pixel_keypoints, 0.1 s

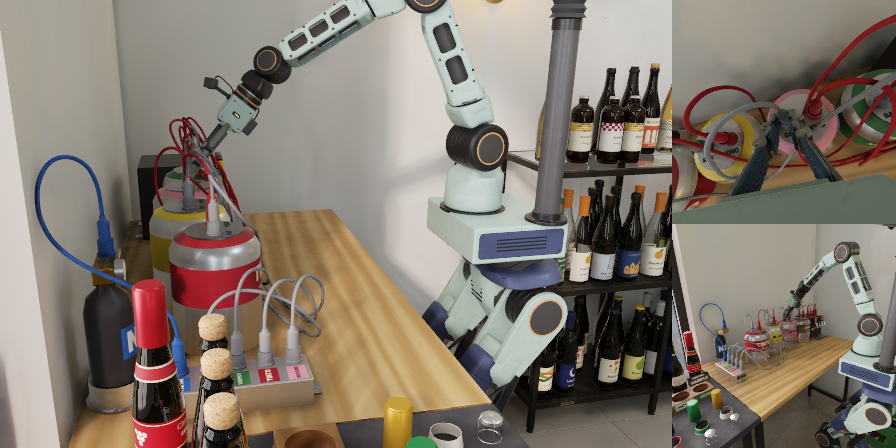R -314 -126 1403, -64 76 12, -17 -28 94, 16. Base. Camera 551, 0 -96 -29

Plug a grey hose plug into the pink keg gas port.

R391357502358423508359420498 B500500500
